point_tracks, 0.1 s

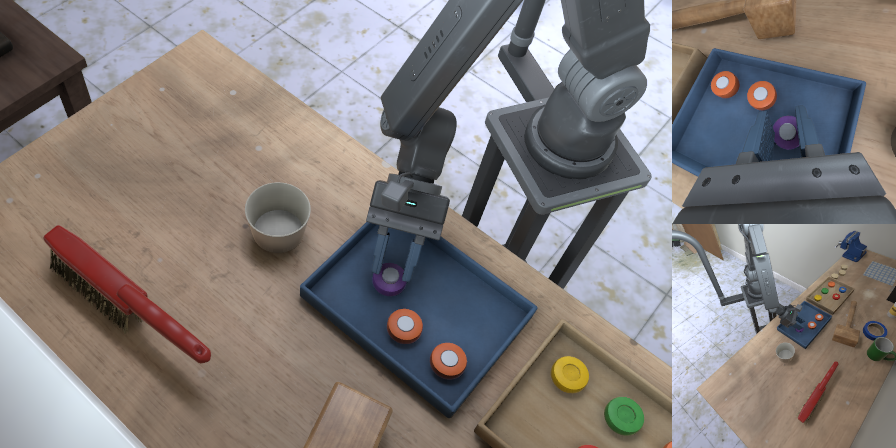R 74 55 948, -24 97 10, -96 -25 9, 29. Camera 873, 5 -54 -84
0: (415.5, 175.5, 0.935)
1: (410.8, 270.7, 0.945)
2: (373.8, 261.0, 0.950)

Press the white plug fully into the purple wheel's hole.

0: (415.4, 174.9, 0.934)
1: (410.5, 270.1, 0.944)
2: (373.9, 260.6, 0.948)
